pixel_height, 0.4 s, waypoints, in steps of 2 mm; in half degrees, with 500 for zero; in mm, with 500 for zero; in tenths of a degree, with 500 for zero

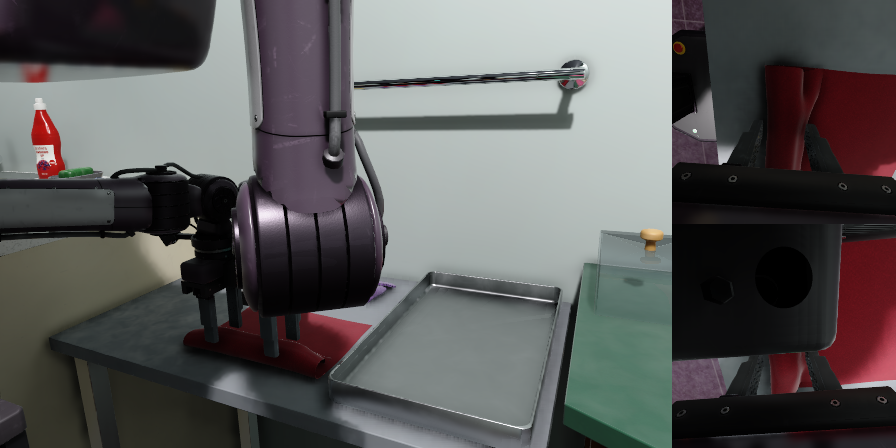R -94 344 675, 0 100 0, 47 0 88, 46. L -192 344 726, -1 100 0, 47 0 88, 46. Base. Camera 1104, -1 25 97, 100 4 0

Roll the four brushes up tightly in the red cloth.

R296322391501500499497 L231308391500500499497 B499500500
